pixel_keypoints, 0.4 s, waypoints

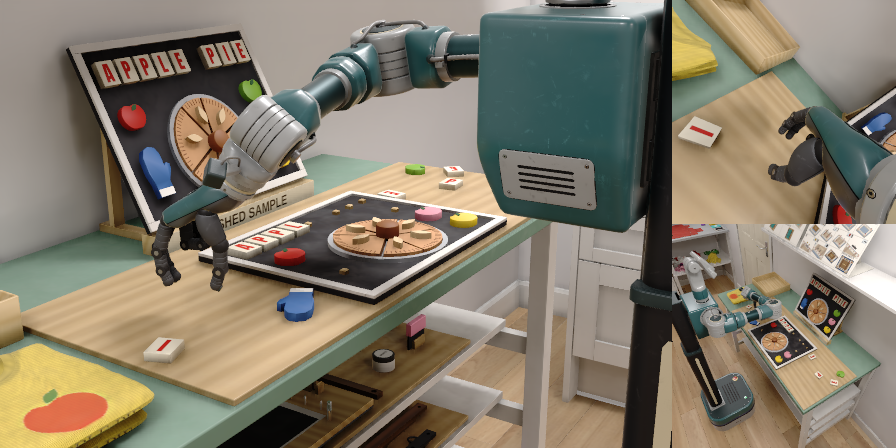R -184 69 1163, 0 95 31, -93 -12 35, 50, tips 15 14 125, 24 79 126, 6 79 126, -10 41 66, -21 39 60. Base. Camera 480, -2 -95 -30

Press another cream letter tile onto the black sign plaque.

R322485411356633416298623412t500500500i500500500m500500500r500500500l500500500 B500500500
